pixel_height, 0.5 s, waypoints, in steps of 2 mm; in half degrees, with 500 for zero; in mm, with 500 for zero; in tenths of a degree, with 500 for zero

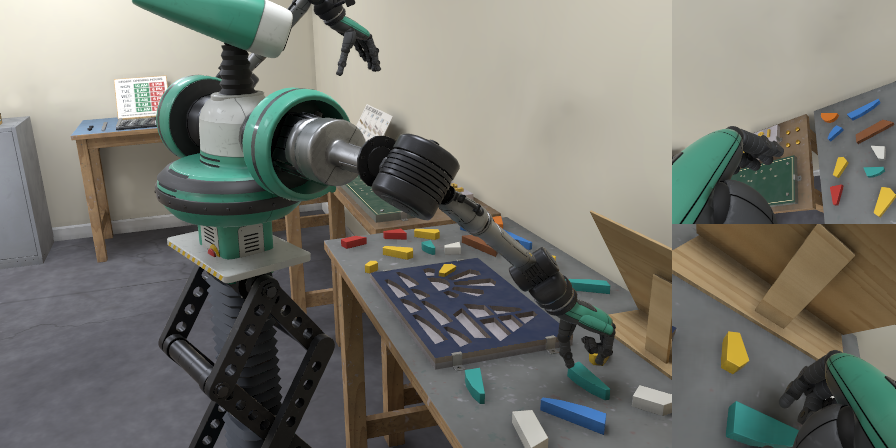R 417 630 1044, 3 100 1, 100 -3 9, 24, tips 15 20 124, 15 74 126, 6 43 74, -10 40 66, -21 39 60. L 49 164 1713, 0 100 0, -81 0 -59, 96, tips 15 12 123, 21 -106 124, 4 -106 125, -13 -107 122, -28 -104 102. Base. Camera 1522, -2 32 95, 100 5 0

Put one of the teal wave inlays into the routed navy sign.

R583369435500500499497t500504500i500495499m500500499r500500500l500500499 L357068679 B500500500
